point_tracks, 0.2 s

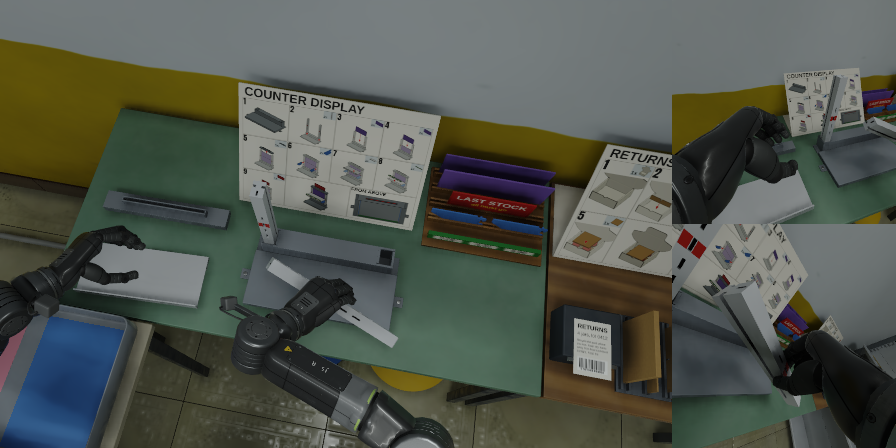R -14 154 1027, 35 28 89, 56 -83 4, 18, tips 15 34 126, 23 67 128, 5 68 127, -12 73 122, -27 76 109. L -370 66 966, 64 18 75, -13 98 -13, 37, tips 15 -21 125, 21 -73 125, 4 -73 125, -12 -73 122, -28 -76 109. Base. Camera 1163, 2 -37 -93
0: (302.8, 292.0, 0.920)
1: (322.3, 310.3, 1.027)
2: (333.3, 294.0, 1.028)
3: (0.015, 0.034, 0.126)
4: (0.023, 0.067, 0.128)
5: (0.005, 0.068, 0.127)
6: (-0.012, 0.073, 0.122)
7: (-0.027, 0.076, 0.109)
10: (65.9, 249.6, 0.876)
11: (130.0, 274.5, 0.962)
12: (135.5, 243.5, 0.970)
13: (0.015, -0.021, 0.125)
14: (0.021, -0.073, 0.125)
15: (0.004, -0.073, 0.125)
16: (-0.012, -0.073, 0.122)
17: (-0.028, -0.076, 0.109)
base: (0.000, 0.000, 0.000)

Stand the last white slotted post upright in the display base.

0: (313.5, 287.9, 0.906)
1: (330.5, 299.0, 1.018)
2: (338.3, 289.8, 1.017)
3: (0.017, 0.065, 0.114)
4: (0.021, 0.052, 0.124)
5: (0.005, 0.054, 0.122)
10: (65.7, 249.7, 0.876)
11: (129.9, 274.7, 0.962)
12: (135.4, 243.5, 0.969)
16: (-0.012, -0.074, 0.122)
